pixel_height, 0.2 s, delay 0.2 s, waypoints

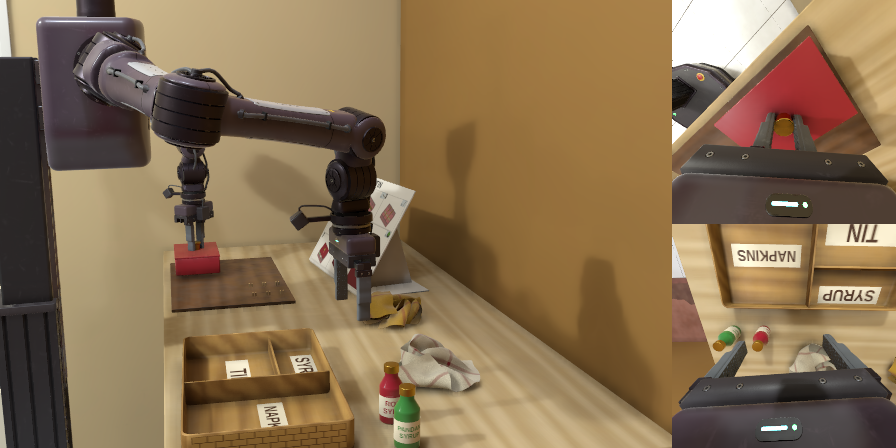R 22 386 1237, 0 100 -1, -28 1 96, 110. L -400 490 2127, 1 100 0, 54 0 84, 26. Base. Camera 573, 0 20 98, 100 1 0

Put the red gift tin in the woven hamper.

R351302187500500500500 L197236110501500500492
